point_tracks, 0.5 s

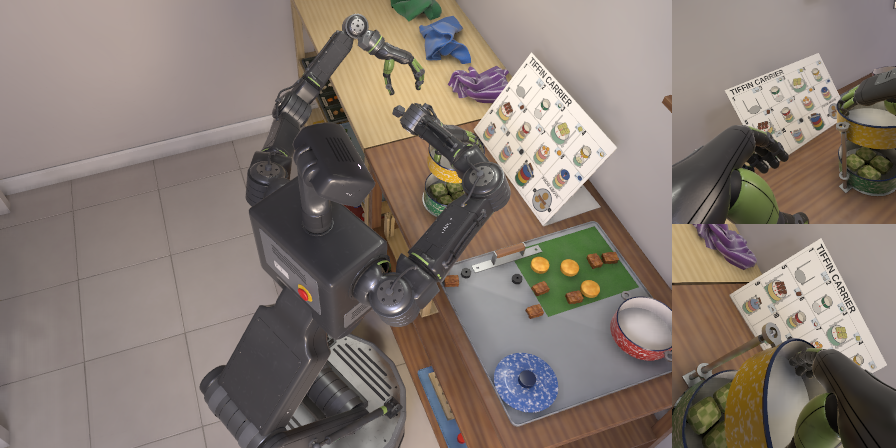R 318 -180 1739, 22 72 65, 80 -52 30, 96, tips 12 -11 121, 21 117 118, 4 111 120, -12 116 116, -27 113 96. L 198 -391 1815, 22 86 45, -97 18 14, 60, tips 15 -9 125, 21 -85 125, 4 -84 125, -12 -85 122, -27 -87 109. Base. Camera 2286, -4 -60 -80
0: (445.8, 121.5, 1.660)
1: (434.5, 168.0, 1.721)
2: (465.9, 147.5, 1.756)
3: (0.012, -0.011, 0.121)
4: (0.021, 0.117, 0.118)
5: (0.004, 0.111, 0.120)
6: (-0.012, 0.116, 0.116)
7: (-0.027, 0.113, 0.096)
10: (396.3, 45.5, 1.761)
11: (389.9, 89.8, 1.820)
12: (417.6, 84.0, 1.809)
13: (0.015, -0.009, 0.125)
14: (0.021, -0.085, 0.125)
15: (0.004, -0.084, 0.125)
16: (-0.012, -0.085, 0.122)
17: (-0.027, -0.087, 0.109)
base: (0.000, 0.000, 0.000)

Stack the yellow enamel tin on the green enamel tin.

0: (445.4, 121.6, 1.664)
1: (435.0, 168.8, 1.719)
2: (465.1, 148.2, 1.759)
3: (0.015, -0.023, 0.116)
4: (0.021, 0.116, 0.118)
5: (0.004, 0.117, 0.118)
6: (-0.013, 0.119, 0.114)
7: (-0.028, 0.116, 0.093)
13: (0.015, -0.009, 0.124)
15: (0.004, -0.085, 0.125)
16: (-0.012, -0.086, 0.122)
17: (-0.027, -0.086, 0.109)
